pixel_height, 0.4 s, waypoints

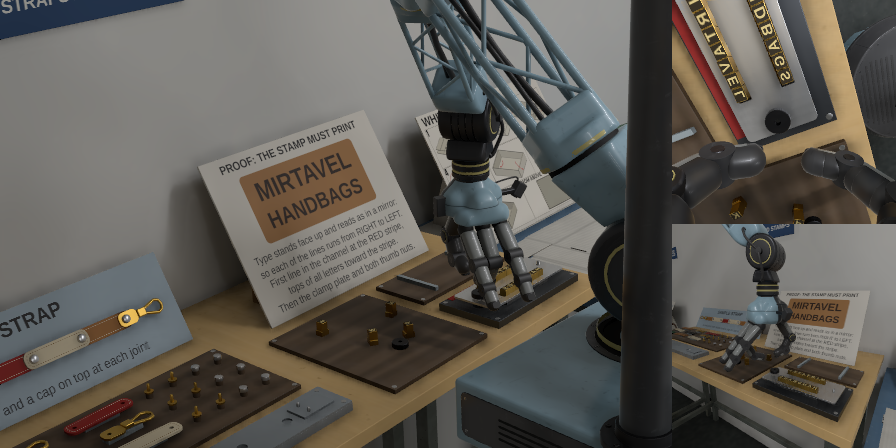R 178 745 1701, -1 100 0, 38 1 -93, 28, tips 0 -27 157, 30 124 157, 0 24 160, -30 122 159. Base. Camera 809, -2 35 94, 100 6 0

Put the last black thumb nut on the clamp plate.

R402317048500486499499t500500500i500500500m500500500r500503497 B500500500
